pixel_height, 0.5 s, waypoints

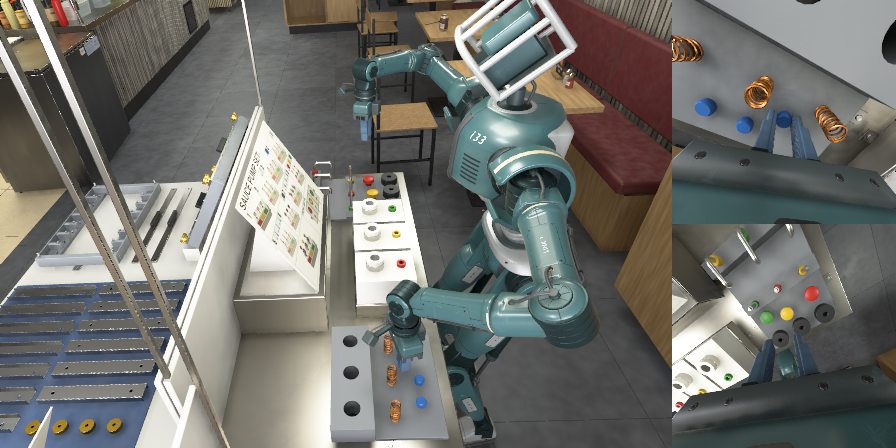R 61 650 1311, 0 100 0, 35 0 94, 27. L 103 883 616, 1 100 -1, -22 1 97, 21. Base. Camera 913, -4 61 79, 100 6 0

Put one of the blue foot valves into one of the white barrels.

R365134262 L402334099500500500480 B500500500
